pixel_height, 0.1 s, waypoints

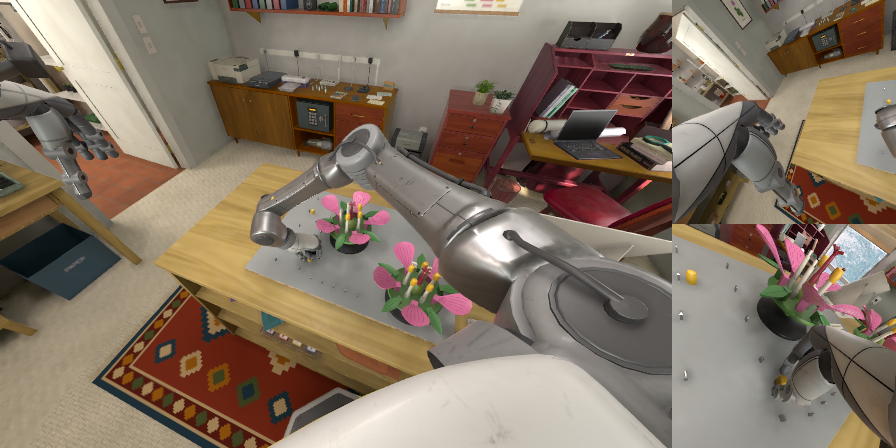R -92 662 456, 0 100 0, 94 0 33, 9, tips 16 34 135, 16 70 136, 7 47 80, -11 44 72. L -396 212 321, 0 100 0, 42 0 -91, 104, tips 9 10 133, 25 -112 135, 6 -113 135, -11 -113 131. Base. Head -25 47. Camera 694, 0 73 68, 100 0 0

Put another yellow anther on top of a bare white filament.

R308256032500500500491t501508499i501492500m500500500r500500500 L096168483500500500500 B500500500 E496500
